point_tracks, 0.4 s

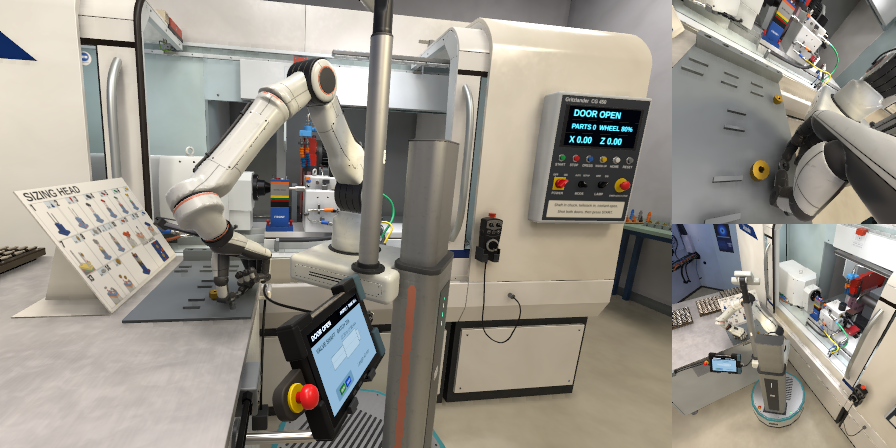R -239 182 800, -2 97 24, 37 -21 90, 6, tips 24 45 155, 25 84 157, 9 61 105, -14 57 94, -30 55 84. Base. Camera 1273, 4 -98 -20
0: (235.2, 250.4, 0.771)
1: (234.1, 299.1, 0.788)
2: (241.0, 294.6, 0.811)
3: (0.024, 0.045, 0.155)
4: (0.025, 0.084, 0.157)
5: (0.009, 0.061, 0.105)
6: (-0.014, 0.057, 0.094)
7: (-0.030, 0.055, 0.084)
base: (0.000, 0.000, 0.000)

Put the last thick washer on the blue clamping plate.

0: (234.8, 250.9, 0.771)
1: (234.6, 299.1, 0.790)
2: (239.8, 295.7, 0.808)
3: (0.025, 0.049, 0.153)
4: (0.026, 0.079, 0.155)
5: (0.009, 0.062, 0.097)
6: (-0.014, 0.057, 0.087)
7: (-0.029, 0.057, 0.078)
